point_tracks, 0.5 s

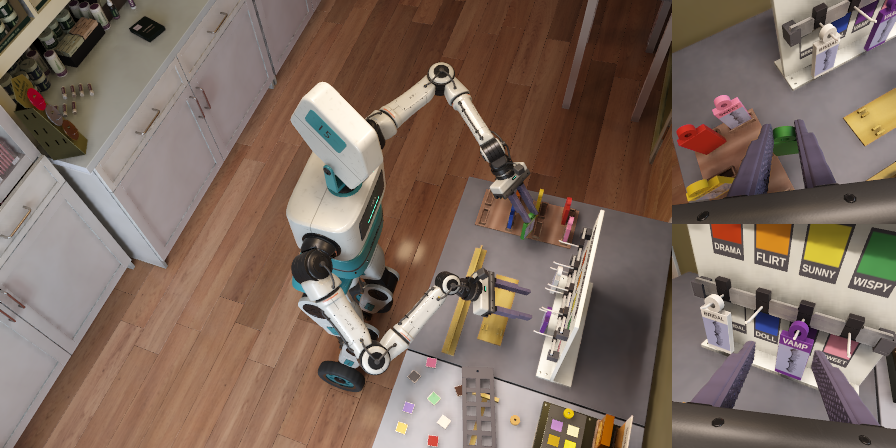R 563 238 1843, 94 26 23, -11 85 -52, 71. L 619 -29 1983, 55 76 35, -69 65 -31, 27. Base. Camera 1897, -13 -54 -83
0: (489.2, 293.6, 1.816)
1: (524.2, 289.5, 1.866)
2: (525.5, 317.4, 1.820)
10: (512.0, 184.8, 1.940)
11: (524.5, 218.8, 1.976)
12: (533.3, 209.3, 1.990)
base: (0.000, 0.000, 0.000)

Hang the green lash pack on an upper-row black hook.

0: (482.6, 301.3, 1.791)
1: (509.6, 284.6, 1.863)
2: (522.5, 311.1, 1.815)
10: (508.2, 196.9, 1.899)
11: (512.2, 234.5, 1.932)
12: (524.8, 228.7, 1.937)
